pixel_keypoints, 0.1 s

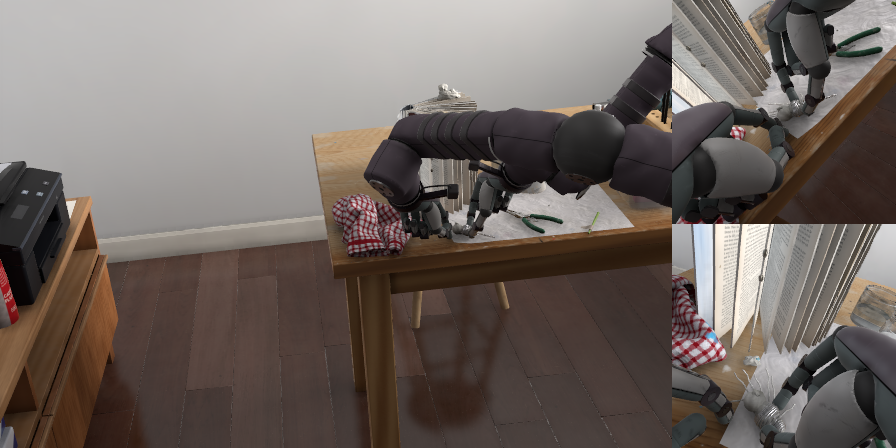R 261 6 1707, -30 83 48, -1 -50 87, 6, tips 15 26 139, 15 58 140, 7 37 66, -9 36 58, -23 34 53. L 181 54 1638, 21 88 43, -26 48 -84, 0, tips 34 -89 106, 30 -117 140, 6 -31 67, -9 -29 61, -21 -30 57. Camera 1524, -8 -90 -43

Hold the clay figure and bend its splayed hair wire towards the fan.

R658425501635508502633500499t501513497i502487496m500501499r500501500l500500500 L581454503t500500500m499499500r500500500l500500500
